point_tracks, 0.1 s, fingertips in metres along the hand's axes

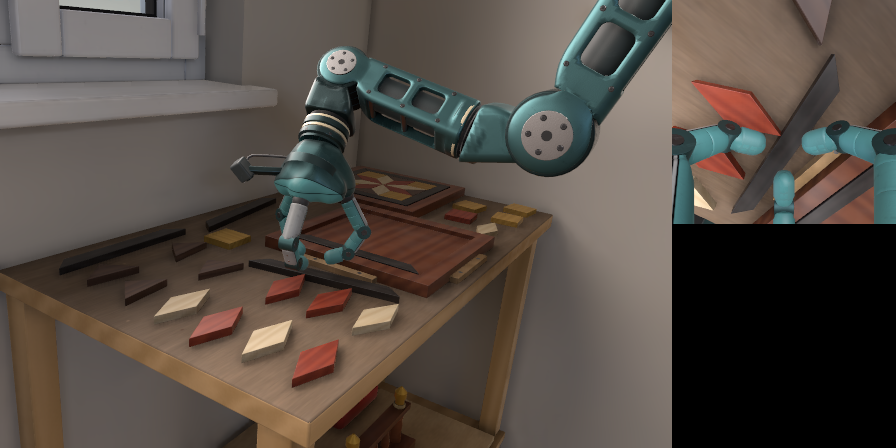R -34 51 764, -8 95 31, 39 -25 89, 36, tips 0 -26 136, 22 13 137, -23 13 136. Base. Camera 308, 8 -95 -30
0: (315.4, 172.2, 0.727)
1: (299.2, 269.2, 0.739)
2: (317.4, 255.8, 0.788)
3 thumb: (0.000, -0.026, 0.136)
4 index: (0.022, 0.013, 0.137)
5 middle: (-0.023, 0.013, 0.136)
base: (0.000, 0.000, 0.000)

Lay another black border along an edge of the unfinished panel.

0: (317.0, 172.3, 0.728)
1: (300.6, 269.2, 0.740)
2: (318.8, 255.8, 0.789)
5 middle: (-0.022, 0.013, 0.137)
